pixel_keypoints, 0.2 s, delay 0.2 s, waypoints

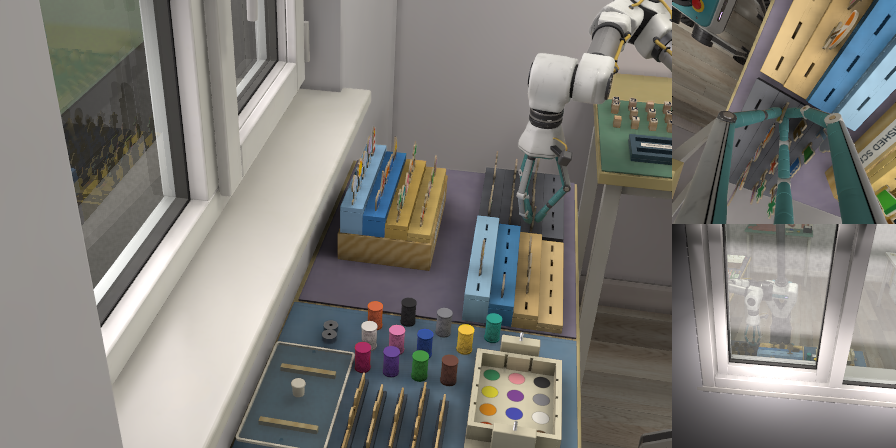R 382 -16 1701, 0 84 54, -98 -12 18, 3, tips 0 -11 200, 6 3 200, -6 3 200. Base. Camera 937, 0 -84 -54

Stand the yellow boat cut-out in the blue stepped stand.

R696372471696457472680454473t500514495i482490491m518489491 B500499500
